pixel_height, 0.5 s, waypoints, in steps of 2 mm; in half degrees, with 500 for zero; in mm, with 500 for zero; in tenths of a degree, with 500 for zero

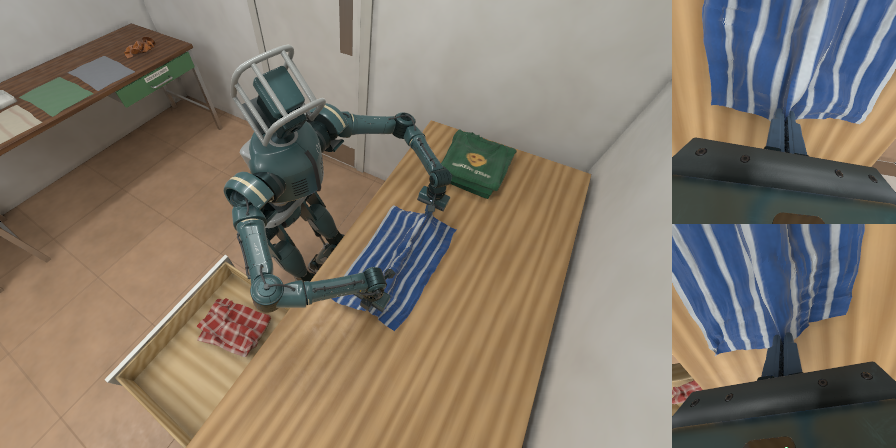R 80 1027 371, -1 100 0, 83 1 -55, 2. L 349 1027 763, 0 100 0, -83 1 56, 2. Base. Camera 1902, -3 82 57, 100 4 0

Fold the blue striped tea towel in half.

R371300465500500499499 L432205465499500499499 B500500500
